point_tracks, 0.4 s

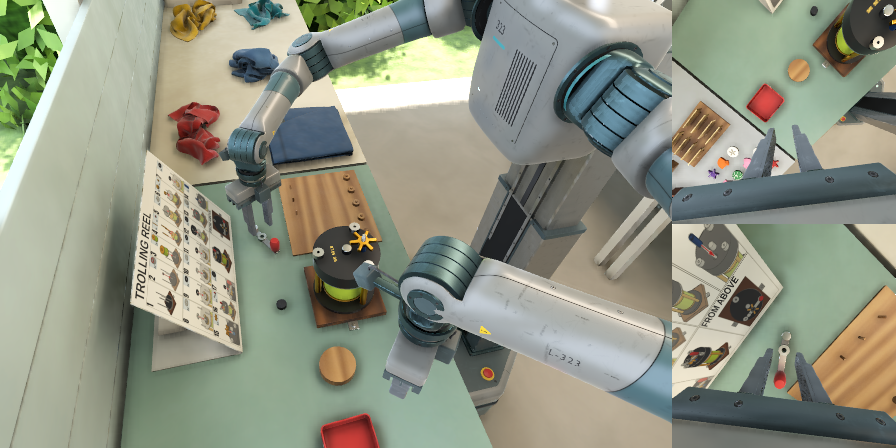R -201 3 1097, -3 67 74, 72 -50 48, 41. L 101 229 618, -3 67 74, 44 -66 61, 31. Base. Camera 874, 3 -67 -74
0: (254.0, 191.3, 1.008)
1: (249.9, 230.0, 1.082)
2: (268.5, 218.5, 1.111)
10: (416.6, 339.5, 0.529)
11: (408.0, 361.7, 0.633)
12: (396.5, 391.7, 0.602)
base: (0.000, 0.000, 0.000)

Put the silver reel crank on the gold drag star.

0: (255.6, 202.2, 1.036)
1: (251.3, 239.1, 1.110)
2: (269.5, 227.7, 1.139)
10: (416.6, 339.5, 0.529)
11: (408.0, 361.7, 0.633)
12: (396.5, 391.8, 0.602)
